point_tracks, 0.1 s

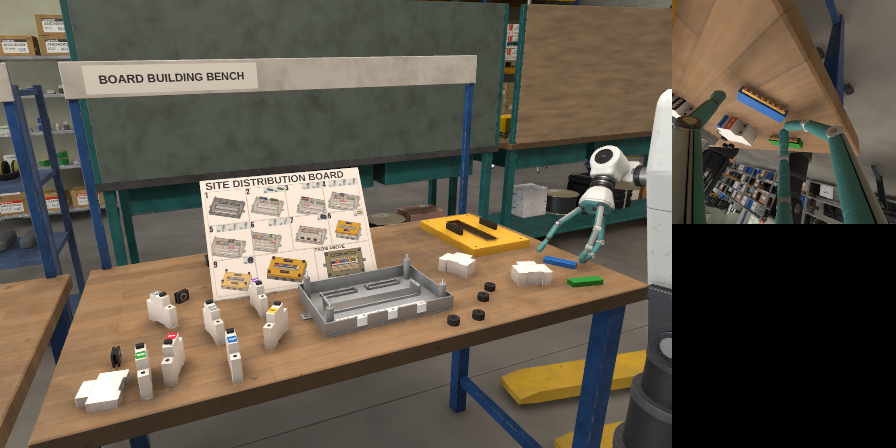R 643 89 1185, -40 89 -23, 75 18 -63, 65, tips 0 -102 198, 6 3 200, -6 3 200. Base. Camera 497, -3 -95 -30
0: (591.7, 216.4, 1.212)
1: (562.2, 253.3, 1.212)
2: (597.5, 260.5, 1.158)
3: (0.000, -0.102, 0.198)
4: (0.006, 0.003, 0.200)
5: (-0.006, 0.003, 0.200)
base: (0.000, 0.000, 0.000)

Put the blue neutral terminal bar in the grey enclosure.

0: (589.9, 221.7, 1.218)
1: (560.7, 258.4, 1.218)
2: (595.3, 265.8, 1.165)
4: (0.005, 0.003, 0.200)
5: (-0.005, 0.003, 0.200)
